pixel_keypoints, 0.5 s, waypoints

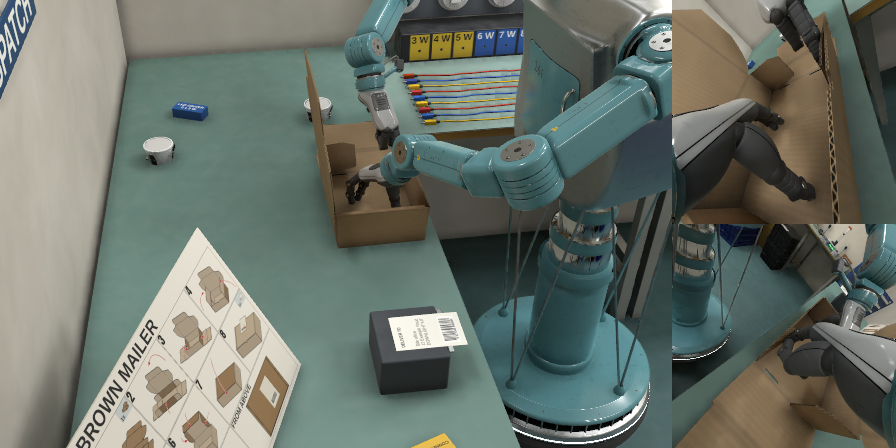R 105 -163 1811, -2 76 65, 31 63 -71, 0, tips 33 78 94, 26 107 122, 6 41 64. L 82 -31 1691, -2 79 61, 69 45 -57, 96, tips 15 12 122, 21 -106 124, 4 -106 126. Base. Camera 1753, -1 -81 -59

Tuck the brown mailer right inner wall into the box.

R534307518533371518534379517t501500501i509507497m500500501 L541413505559503504522470503t501495501i500500500m500510502 B500500500
